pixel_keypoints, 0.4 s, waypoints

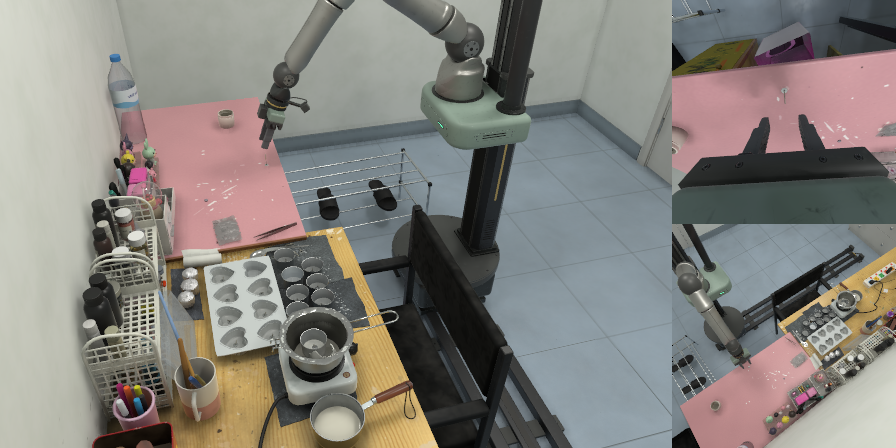R -223 -259 1824, -35 78 52, 23 61 -76, 41. Base. Camera 1011, 0 -79 -62

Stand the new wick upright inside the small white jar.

R439327502427371500429383504
